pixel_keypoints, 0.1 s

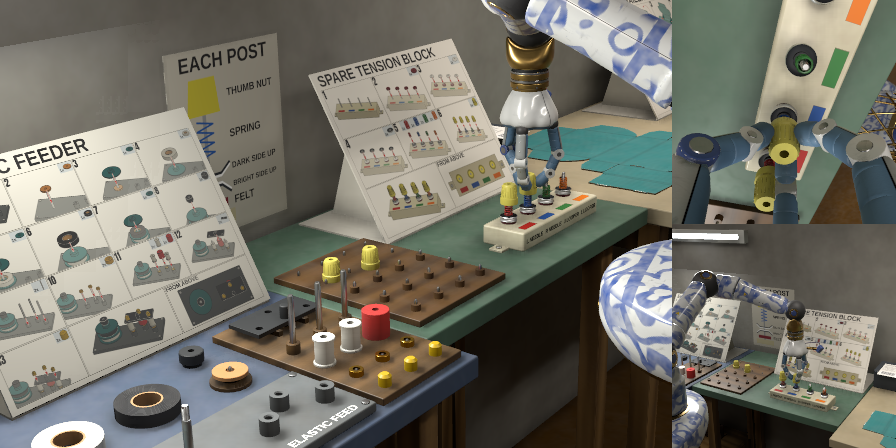R 311 -73 1691, 4 95 32, 57 24 -79, 18, tips 0 -17 147, 15 8 146, -13 9 146. Base. Camera 582, -4 -95 -32

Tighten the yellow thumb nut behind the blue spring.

R690321500685427498692432503t500517492i481487488m517484487 B500500500
